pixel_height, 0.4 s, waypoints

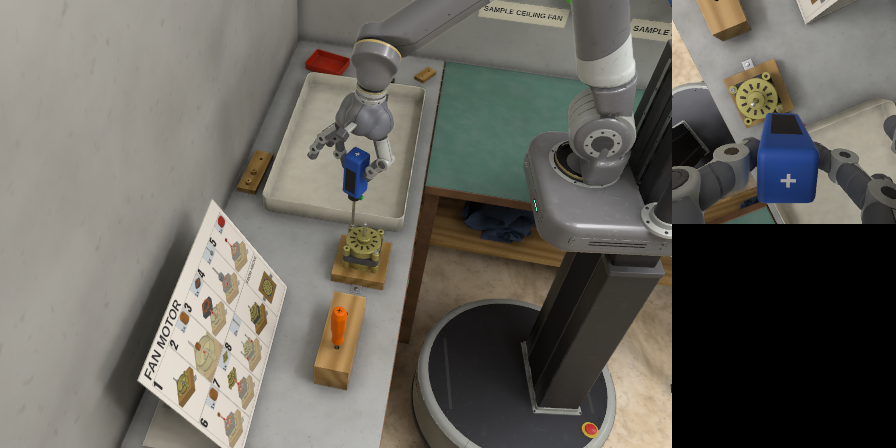R 77 968 1049, -8 100 -3, -80 -5 59, 35, tips 0 -30 175, 30 95 176, 0 29 178, -30 94 177. Camera 1255, 2 74 67, 100 -3 0

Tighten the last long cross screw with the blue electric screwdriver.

R357165284500500500485t500527490i500500500m500455478r500500500
